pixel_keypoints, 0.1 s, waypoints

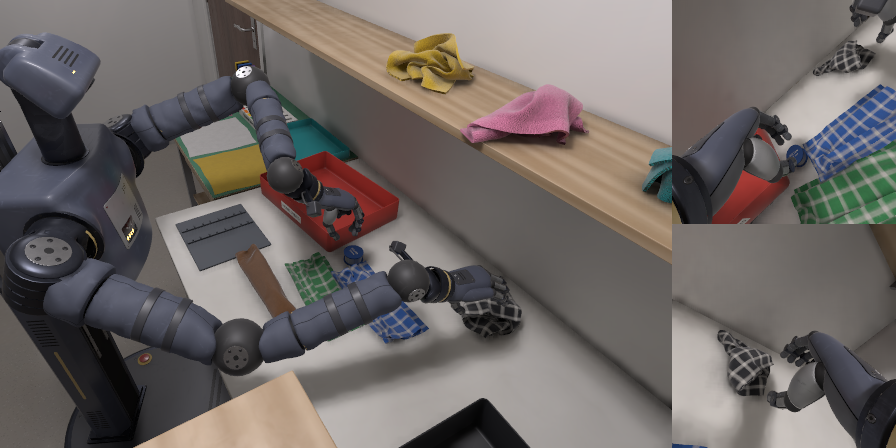R 288 157 895, 40 62 67, 86 -51 -4, 57, tips 15 11 125, 21 83 125, 4 83 125, -13 83 121, -28 85 109. L 20 19 1022, 11 74 66, -91 34 -23, 27, tips 15 -26 124, 24 -68 125, 7 -68 125, -10 -40 66, -22 -39 60. Base. Camera 1588, 1 -78 -62

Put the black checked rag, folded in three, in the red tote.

R628578476622642479658610479t500501500i500499500m500499500r500500500l500499500 L502447508499513507517503507t500500500i500500500m500500500r500500499l500500500 B500500523
